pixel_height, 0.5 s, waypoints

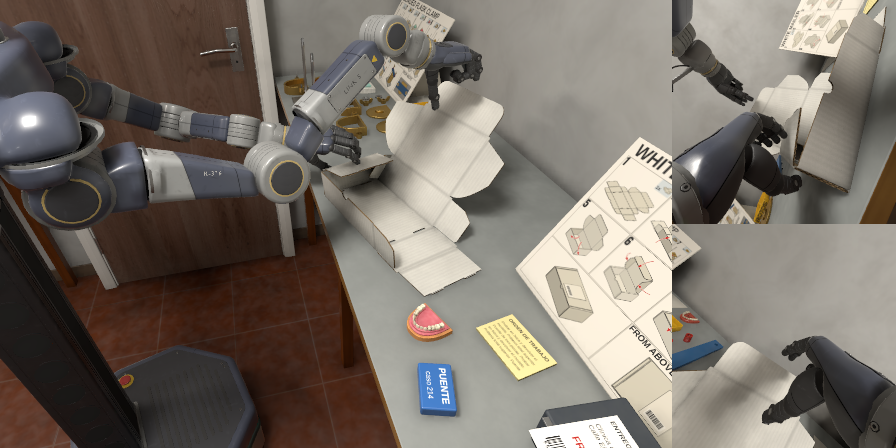R 238 348 887, 38 90 20, 80 -43 43, 89, tips 15 -5 125, 24 99 126, 7 99 126, -10 40 66, -22 39 59. L -1 517 879, 61 72 32, -79 53 32, 61, tips 15 -9 124, 21 -85 125, 4 -85 125, -13 -85 122, -28 -87 109. Base. Camera 598, -2 62 78, 100 3 0

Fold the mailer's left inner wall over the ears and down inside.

R460106201501500498501t500500500i500500500m500500500r500500500l500500500 L342163078500499501498t500501500i501505500m500500500r500500500l500499500 B500500500
